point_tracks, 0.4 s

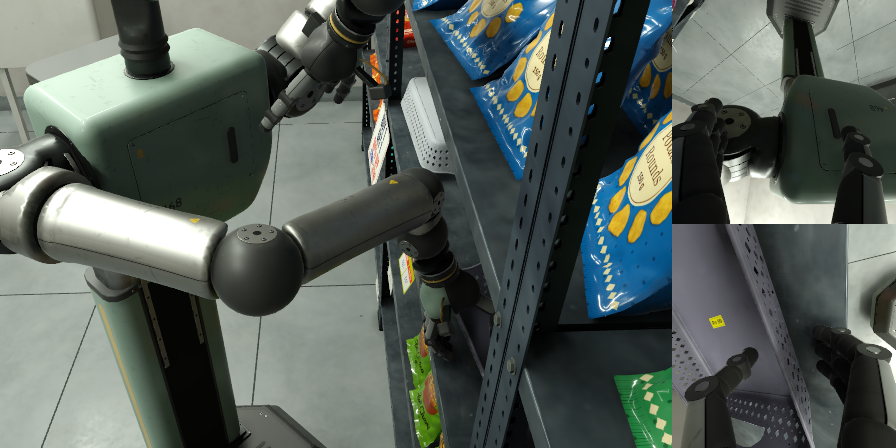R 222 187 1049, 42 75 51, -90 28 33, 64, tips 0 -39 145, 23 39 146, 0 43 147, -23 45 147. L -51 -180 946, -44 48 76, -58 49 -65, 126, tips 0 76 145, 23 -74 147, 0 -74 147, -23 -74 147. Camera 1760, -2 -78 -62
0: (446.1, 286.0, 0.987)
1: (495.3, 331.1, 1.036)
2: (445.8, 342.4, 1.063)
3: (0.000, -0.039, 0.145)
4: (0.023, 0.039, 0.146)
5: (0.000, 0.043, 0.147)
6: (-0.023, 0.045, 0.147)
10: (336.0, 46.1, 0.855)
11: (268.4, 120.9, 0.899)
12: (329.4, 84.2, 0.993)
13: (0.000, 0.076, 0.145)
14: (0.023, -0.074, 0.147)
15: (0.000, -0.074, 0.147)
16: (-0.023, -0.074, 0.147)

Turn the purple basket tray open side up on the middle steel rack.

0: (442.2, 275.5, 0.974)
1: (491.0, 321.9, 1.022)
2: (443.7, 333.1, 1.048)
4: (0.023, 0.038, 0.146)
5: (0.000, 0.038, 0.147)
6: (-0.023, 0.038, 0.147)
10: (335.6, 45.9, 0.855)
11: (268.0, 120.8, 0.899)
12: (329.0, 84.2, 0.993)
